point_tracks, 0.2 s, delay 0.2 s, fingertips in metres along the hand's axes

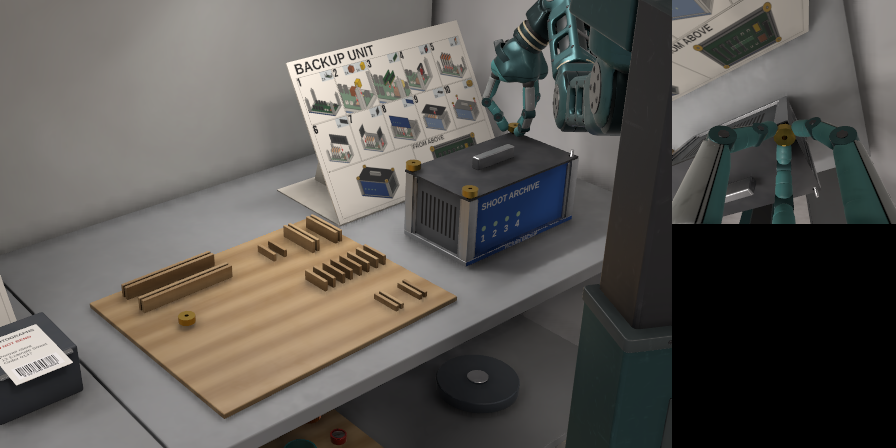R 326 -179 1797, 1 89 46, 97 11 -24, 20, tips 0 -18 150, 17 10 151, -16 9 151. Base. Camera 816, -1 -89 -46
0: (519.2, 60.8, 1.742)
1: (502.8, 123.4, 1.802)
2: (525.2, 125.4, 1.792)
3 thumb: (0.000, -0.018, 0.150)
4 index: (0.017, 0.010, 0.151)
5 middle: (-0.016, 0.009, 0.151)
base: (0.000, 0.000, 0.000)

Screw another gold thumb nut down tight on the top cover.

0: (518.9, 60.3, 1.741)
1: (510.1, 121.4, 1.808)
2: (518.0, 126.4, 1.785)
3 thumb: (0.000, -0.017, 0.151)
4 index: (0.016, 0.010, 0.151)
5 middle: (-0.017, 0.009, 0.151)
